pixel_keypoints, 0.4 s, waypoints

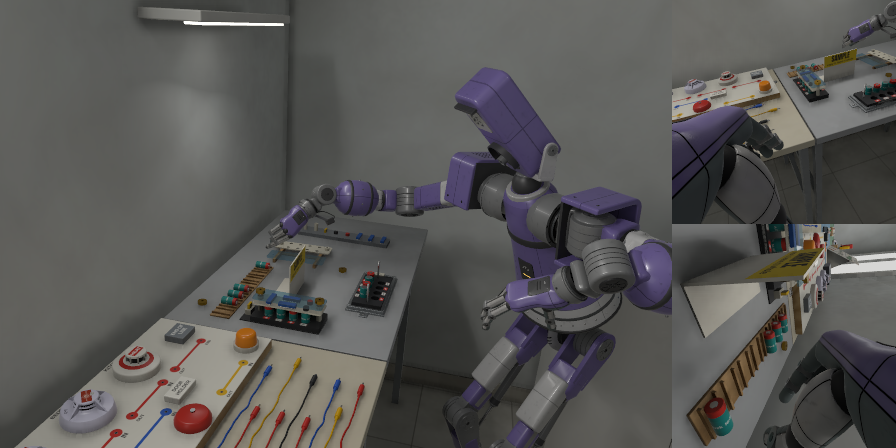R -200 59 1732, -78 53 34, -18 34 -92, 15, tips 15 26 125, 15 68 125, 7 43 74, -10 41 66. L 350 183 1061, 6 71 70, 97 13 -22, 96, tips 15 12 123, 21 -106 124, 4 -106 125, -13 -107 122. Base. Camera 1582, 5 -94 -35

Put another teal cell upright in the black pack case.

R460527513433549514430557514t500500500i500500500m500500500r500500500 L693581500
